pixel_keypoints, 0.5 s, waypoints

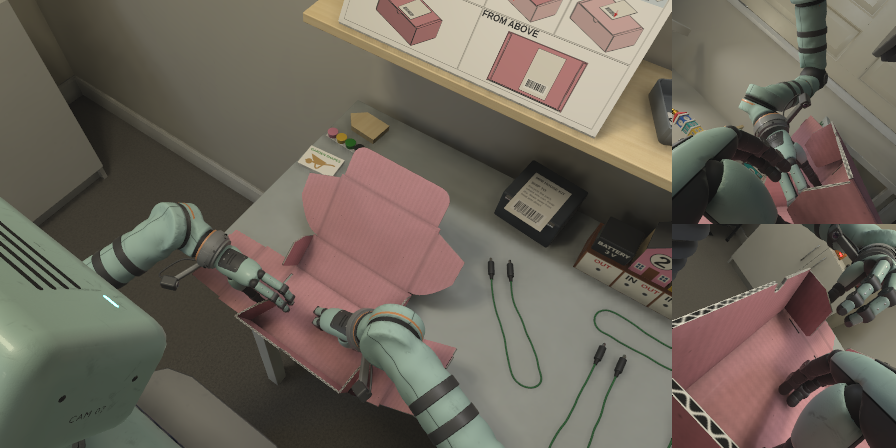R 6 190 879, 9 43 90, -81 -50 32, 51, tips 11 9 104, 17 74 105, 3 72 105. L -103 129 852, 55 68 49, -68 3 73, 55, tips 12 -5 104, 17 -72 105, 4 -73 105. Base. Camera 1653, 0 -55 -83

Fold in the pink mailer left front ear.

R497640509521688506486650509t501497501i501500501m500502500 L401587495433653495458666497t500497500i500500500m500501500 B500500500
